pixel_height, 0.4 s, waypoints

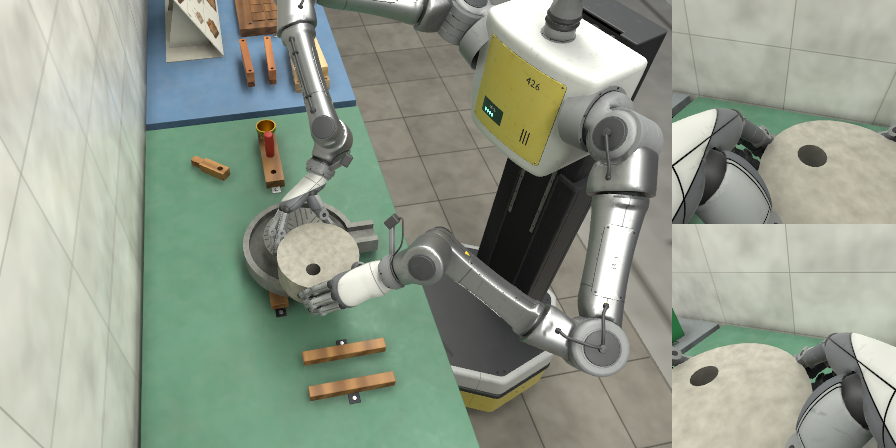R -50 978 778, 22 77 -60, -94 1 -33, 104, tips 8 -20 129, 26 123 130, 7 115 135, -11 113 132. L 1 977 676, -37 77 52, 81 -1 59, 104, tips 8 19 129, 24 -118 133, 7 -111 135, -11 -113 131. Base. Camera 1143, 1 76 65, 100 -1 0

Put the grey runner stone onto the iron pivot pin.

R295218171500468500500t505535509i511473508m501483501r500500500 L320240171500476501499t504468508i509535507m500504501 B500500500
